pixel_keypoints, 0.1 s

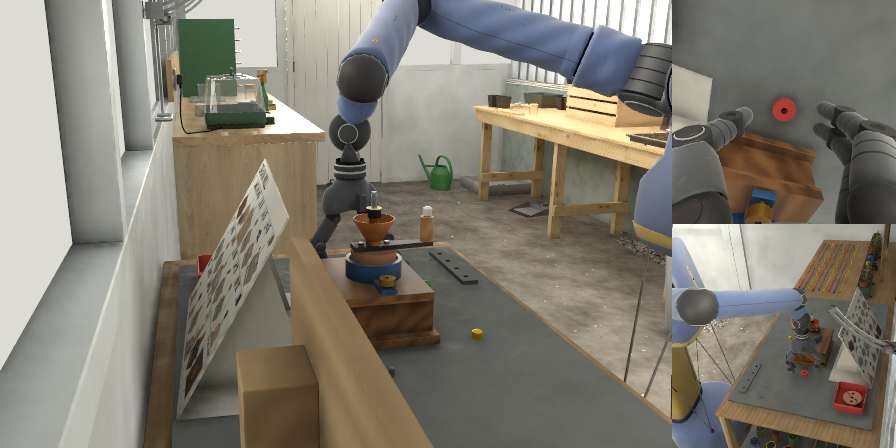R 28 85 1293, 1 96 26, 89 -13 44, 83, tips 0 -53 177, 15 52 178, -15 52 178. Base. Camera 487, -1 -96 -27

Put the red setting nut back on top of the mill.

R513475500492571502534560499t500505500i500495500m500495500 B500500500
